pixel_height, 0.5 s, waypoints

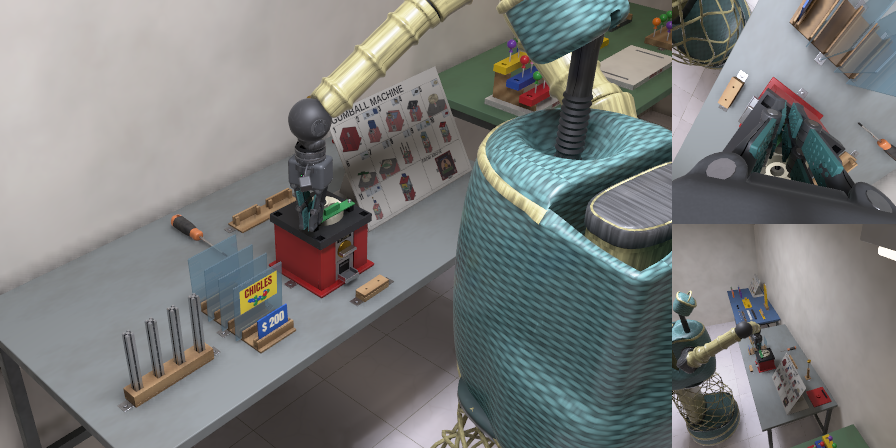R -56 1008 1543, -1 100 -2, -92 0 40, 8. Base. Camera 1191, 0 55 83, 100 0 0

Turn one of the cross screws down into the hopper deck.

R306214182500632500492
